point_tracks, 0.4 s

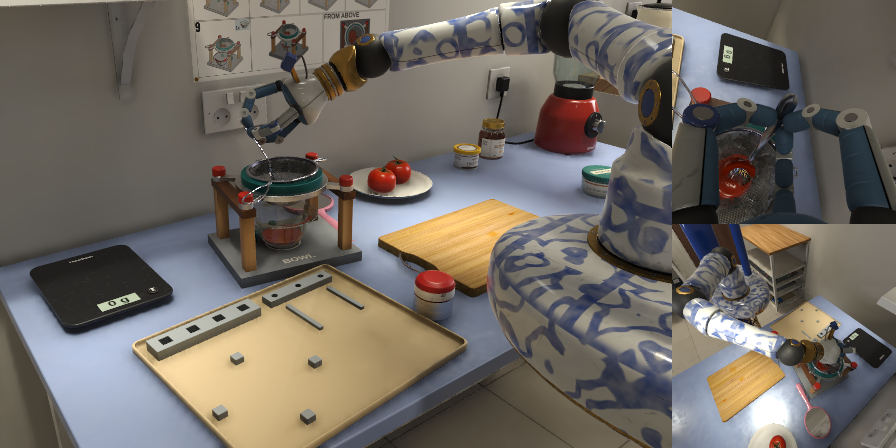R -152 -157 1045, -85 53 -5, -30 -40 87, 7, tips 0 -16 132, 5 5 132, -10 6 130. Base. Camera 526, 1 -91 -42
0: (305.5, 94.4, 1.051)
1: (246.9, 133.1, 1.033)
2: (244.1, 128.8, 1.057)
3: (0.000, -0.016, 0.132)
4: (0.005, 0.005, 0.132)
5: (-0.010, 0.006, 0.130)
base: (0.000, 0.000, 0.000)

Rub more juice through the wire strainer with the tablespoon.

0: (291.1, 95.9, 1.045)
1: (231.6, 134.3, 1.030)
2: (229.7, 131.1, 1.047)
3: (0.000, -0.013, 0.131)
4: (0.002, 0.001, 0.128)
5: (-0.010, 0.005, 0.129)
